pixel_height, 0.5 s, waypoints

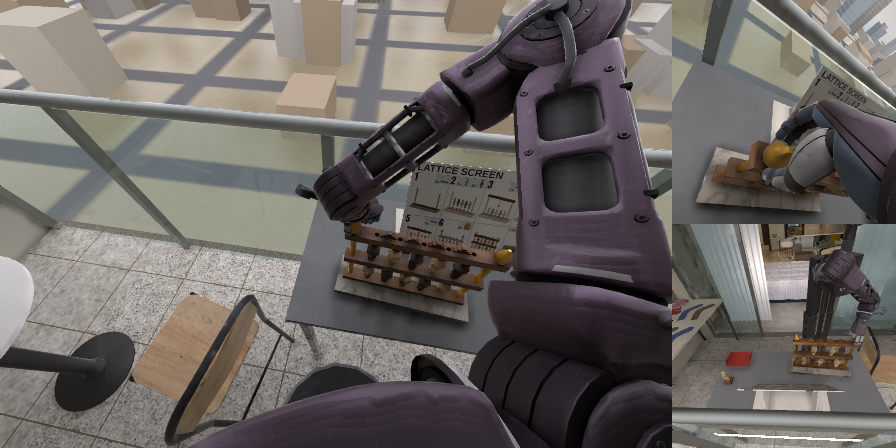R 42 442 315, -5 100 -6, 57 8 82, 36, tips 13 15 104, 20 64 105, 6 64 105, -8 34 55, -18 33 50. Base. Head -15 54. Camera 723, 0 81 58, 100 0 0

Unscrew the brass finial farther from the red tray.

R354224281499500499489t500505500i500494500m500492500r500500500l500500499 B500500500
